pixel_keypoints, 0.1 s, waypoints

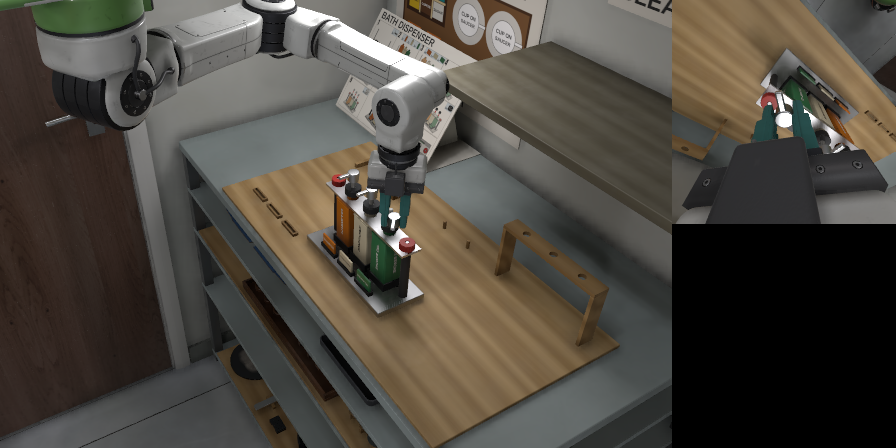R 103 -11 1212, 0 79 61, -98 -11 14, 22. Base. Camera 950, 0 -79 -61

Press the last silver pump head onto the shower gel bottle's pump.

R561383509565474505549464512 B500500500
